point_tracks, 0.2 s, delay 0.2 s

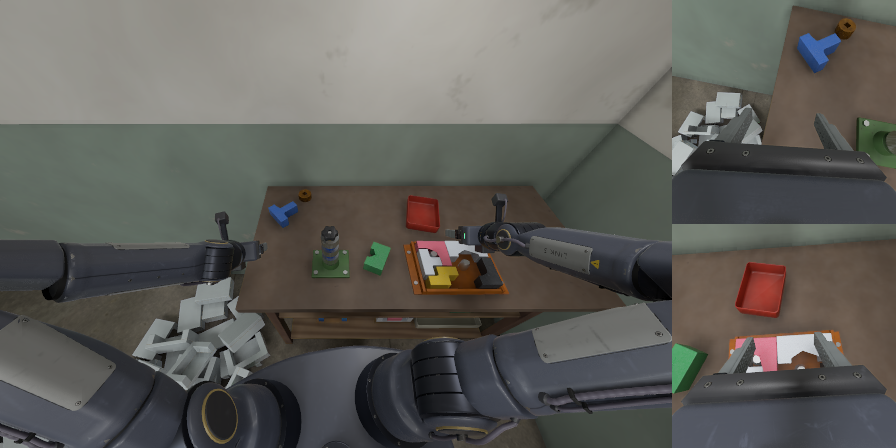R 381 26 704, 3 -2 100, 100 -3 -3, 85. L -260 71 697, -7 -1 100, 99 -9 7, 90. Camera 700, 0 -63 -77
0: (489.5, 234.6, 0.584)
1: (446.2, 232.1, 0.705)
2: (482.3, 231.2, 0.702)
10: (231.5, 252.5, 0.577)
11: (265.3, 245.3, 0.701)
12: (227.0, 249.0, 0.693)

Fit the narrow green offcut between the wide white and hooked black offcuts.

0: (468.7, 228.2, 0.579)
1: (430.3, 228.4, 0.703)
2: (467.3, 230.3, 0.695)
10: (231.9, 252.4, 0.577)
11: (265.7, 245.1, 0.700)
12: (227.3, 248.9, 0.693)
